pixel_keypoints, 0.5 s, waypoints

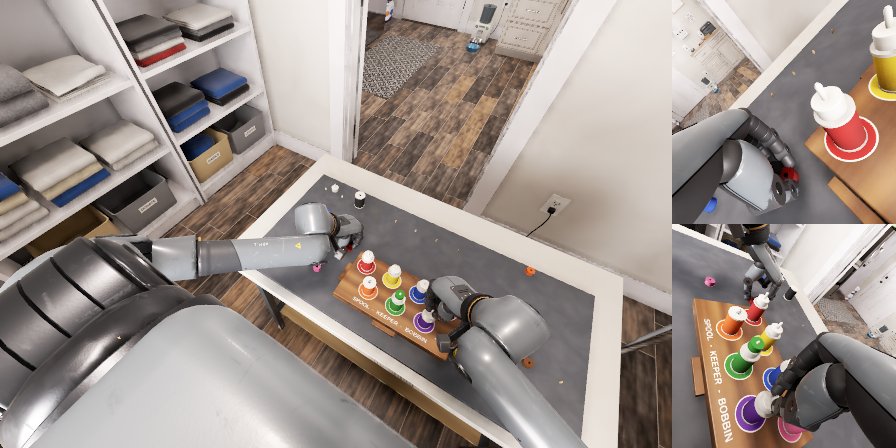R 215 187 622, -1 61 79, -17 -78 60, 0, tips 16 38 123, 24 55 125, 6 52 124, -13 42 60. L 37 64 822, 1 61 80, -74 54 -40, 13, tips 16 -32 123, 25 -61 125, 6 -61 124, -13 -42 57. Camera 722, 0 -61 -80

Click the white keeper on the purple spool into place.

R624586454606633458602615465t500499500i500502499m500502500r500500501 L515477450511522459516517453t501490497i500505498m500504498r500501500
